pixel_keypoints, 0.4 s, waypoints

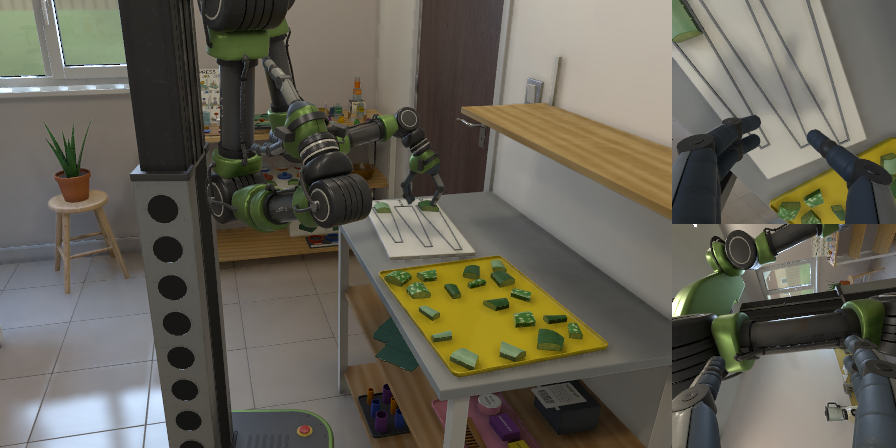R -118 -196 988, -59 -44 67, -12 87 47, 126, tips 0 -75 146, 12 74 147, -12 74 147. L 255 -71 1727, -1 92 39, 90 18 -41, 50, tips 0 34 145, 12 -33 146, -12 -33 146. Base. Camera 1530, 0 -92 -39

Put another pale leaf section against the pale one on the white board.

R469362500433262500427387500 L587405500594465501574460499t500499501i500500500m500500500 B511483371
